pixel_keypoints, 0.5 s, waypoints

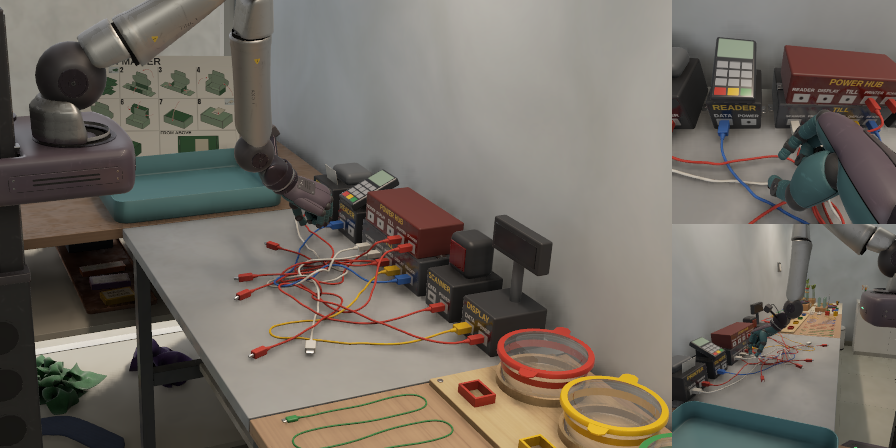R -49 -7 2019, -4 66 75, 100 3 2, 11, tips 15 28 124, 15 65 125, 6 44 74, -10 40 66, -21 39 59. Base. Camera 799, 4 -93 -36

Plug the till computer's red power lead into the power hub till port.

R475435512453499501463496508t500500500i500500500m500500500r500500500l500500500
